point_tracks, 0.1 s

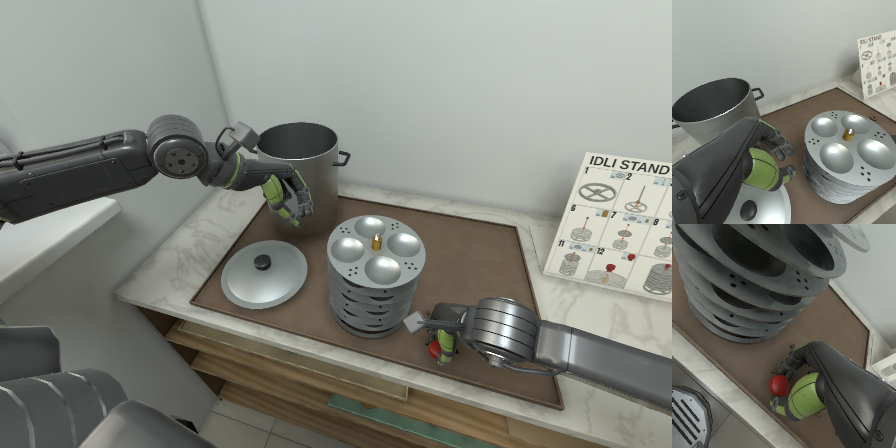R 198 239 545, -2 84 54, 10 -53 84, 29, tips 15 24 125, 24 68 125, 6 67 126, -10 40 66, -22 39 59. L -66 -17 520, 45 77 44, -40 62 -67, 12, tips 15 -33 125, 24 -60 125, 6 -60 125, -10 -40 66, -22 -39 59. Base. Camera 1440, 0 -73 -68
0: (453.2, 303.7, 0.481)
1: (440.5, 358.5, 0.525)
2: (435.2, 335.8, 0.566)
3: (0.015, 0.024, 0.125)
4: (0.024, 0.068, 0.125)
5: (0.006, 0.067, 0.126)
6: (-0.010, 0.040, 0.066)
7: (-0.022, 0.039, 0.059)
10: (262.2, 156.5, 0.467)
11: (294.7, 219.2, 0.509)
12: (303.2, 208.7, 0.531)
13: (0.015, -0.033, 0.125)
14: (0.024, -0.060, 0.125)
15: (0.006, -0.060, 0.125)
16: (-0.010, -0.040, 0.066)
17: (-0.022, -0.039, 0.059)
base: (0.000, 0.000, 0.000)

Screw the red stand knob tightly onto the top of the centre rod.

0: (453.2, 303.6, 0.481)
1: (440.4, 357.7, 0.526)
2: (435.4, 336.3, 0.565)
3: (0.015, 0.027, 0.124)
4: (0.023, 0.065, 0.125)
5: (0.006, 0.066, 0.125)
7: (-0.021, 0.039, 0.060)
10: (262.2, 156.5, 0.467)
11: (294.6, 219.3, 0.509)
12: (303.3, 208.7, 0.531)
16: (-0.010, -0.040, 0.065)
17: (-0.021, -0.039, 0.059)
